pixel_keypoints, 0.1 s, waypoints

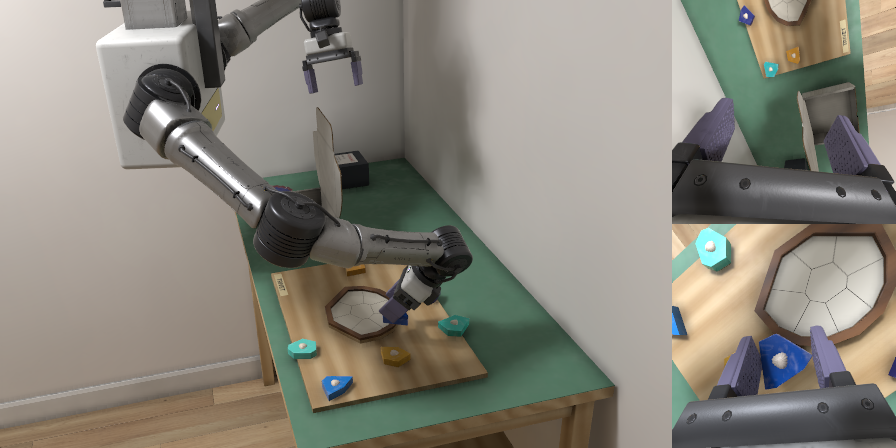R 115 162 1416, -56 64 53, 28 -45 85, 52. L -2 -309 1548, 18 96 21, -95 10 31, 94. Base. Camera 877, -5 -89 -45

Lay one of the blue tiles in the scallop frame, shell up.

R586569505545627520559604510 L489208500 B500500500
